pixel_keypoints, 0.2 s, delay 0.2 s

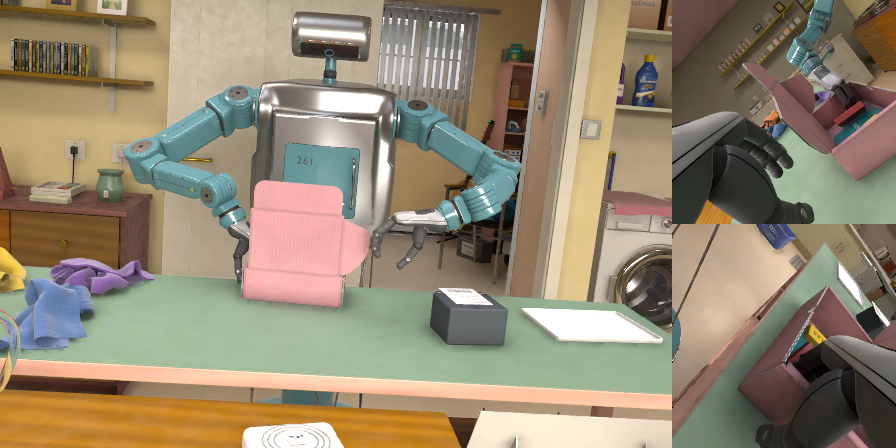R -197 129 1647, -15 99 9, 99 15 -2, 35, tips 15 22 124, 21 72 125, 4 71 125. L 114 70 1485, -48 86 15, 88 47 12, 40, tips 15 -19 125, 21 -74 125, 4 -75 125. Base. Camera 460, 8 -98 -18

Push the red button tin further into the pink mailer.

R422510501402581502428589502t500500500i500501500m500507502 L565470517549551517525532518t500501500i500500500m500500500 B500500500
